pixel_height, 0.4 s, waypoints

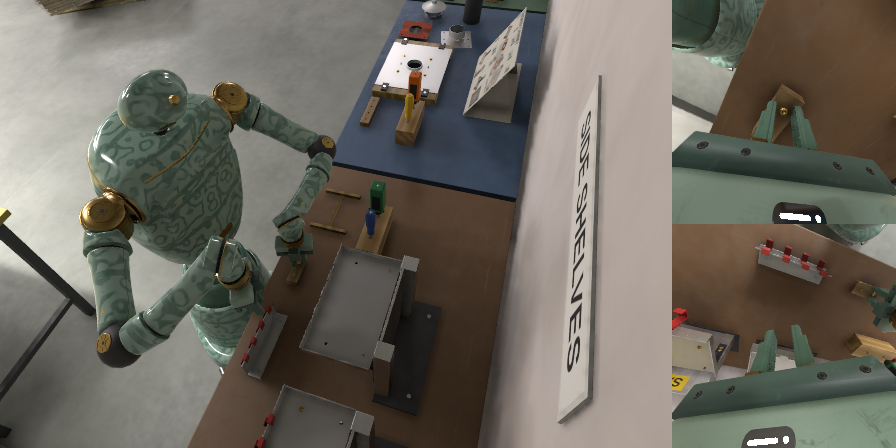R -258 985 512, 17 98 -3, -19 6 98, 22. L -210 1239 791, 0 100 0, 100 0 2, 22. Base. Camera 1273, -6 80 60, 100 7 0

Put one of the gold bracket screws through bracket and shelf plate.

R258304288500500500500 L298261033500500500478 B500500500
